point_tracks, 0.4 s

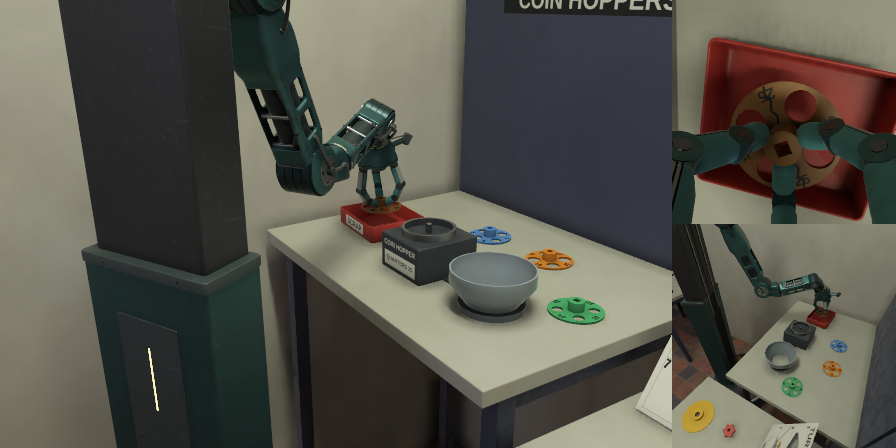R 104 -60 1526, 12 84 53, 10 52 -85, 24, tips 0 -21 151, 17 10 151, -17 10 151. Base. Camera 534, -3 -94 -34
0: (375.0, 151.0, 1.463)
1: (378.4, 192.7, 1.545)
2: (381.2, 201.8, 1.508)
3: (0.000, -0.021, 0.151)
4: (0.017, 0.010, 0.151)
5: (-0.017, 0.010, 0.151)
base: (0.000, 0.000, 0.000)

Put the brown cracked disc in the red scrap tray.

0: (375.2, 153.3, 1.463)
1: (379.0, 196.3, 1.539)
2: (380.9, 202.4, 1.515)
3: (0.000, -0.014, 0.148)
4: (0.007, 0.004, 0.146)
5: (-0.006, 0.004, 0.145)
